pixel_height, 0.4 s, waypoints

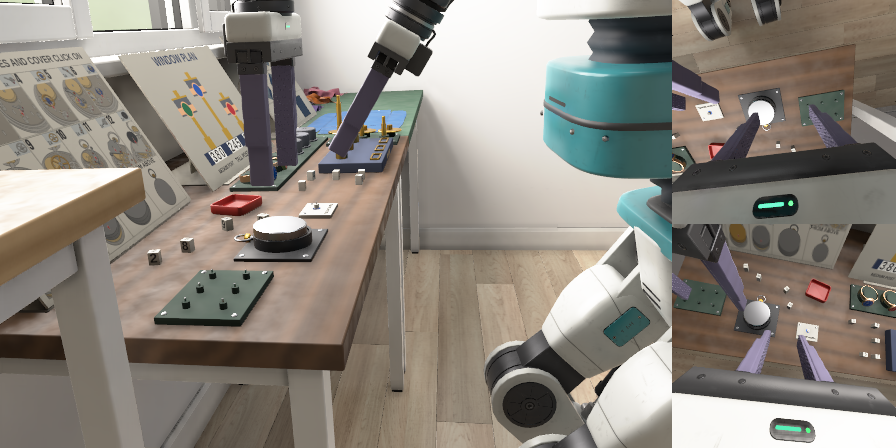R 2 147 822, -52 85 9, 14 -2 99, 50. L -79 148 695, -2 100 0, -19 -1 -98, 92. Base. Camera 272, -2 31 95, 100 6 0

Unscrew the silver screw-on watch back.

R345184081503502537492 L278195069501504502500 B500500500
